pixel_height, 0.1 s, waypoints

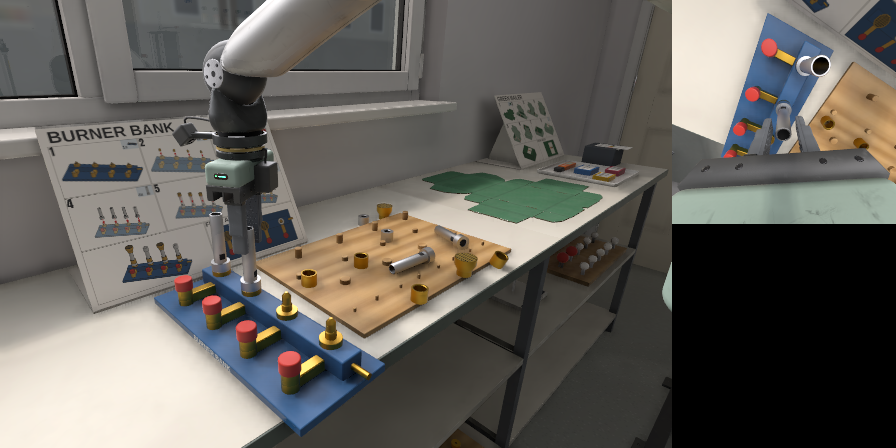R -125 230 533, -1 100 0, 26 0 97, 32. Base. Camera 358, 0 36 93, 100 -1 0

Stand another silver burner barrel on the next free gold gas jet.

R253203178500500500500 B500500500
